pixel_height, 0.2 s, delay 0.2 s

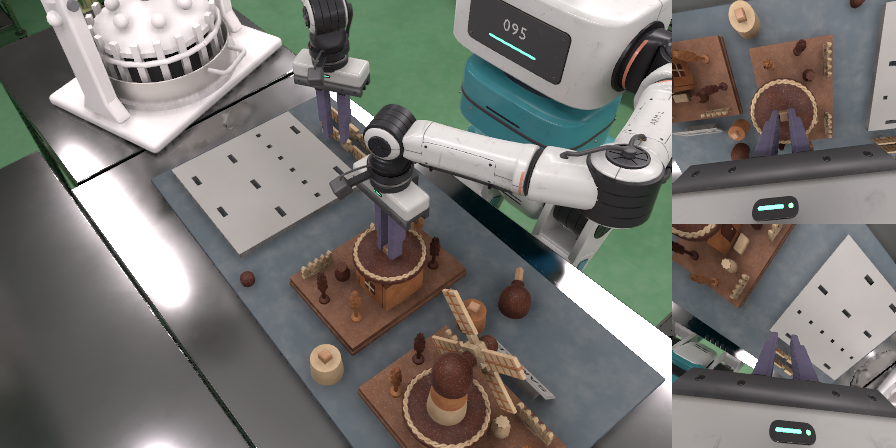R -48 816 913, 1 100 0, -92 1 39, 23. L 42 849 657, 0 100 0, -60 0 80, 17. Base. Camera 997, -5 77 64, 100 6 0

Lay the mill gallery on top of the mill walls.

R336132181 L388246146500500500495 B500500500
